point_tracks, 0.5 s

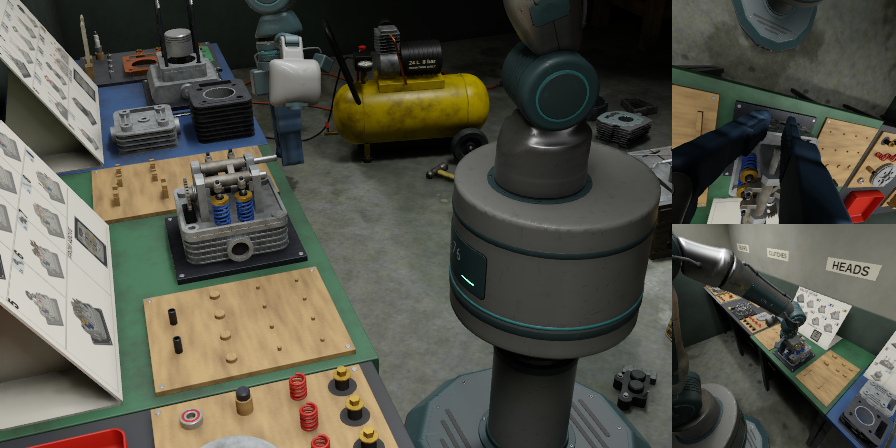R -67 -103 1215, 10 95 29, 26 26 -93, 18. Base. Camera 635, -4 -86 -51
0: (281.2, 76.0, 1.180)
1: (288.1, 153.2, 1.233)
2: (293.4, 157.7, 1.197)
base: (0.000, 0.000, 0.000)

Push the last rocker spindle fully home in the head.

0: (266.8, 77.6, 1.176)
1: (273.8, 154.5, 1.231)
2: (278.8, 159.6, 1.195)
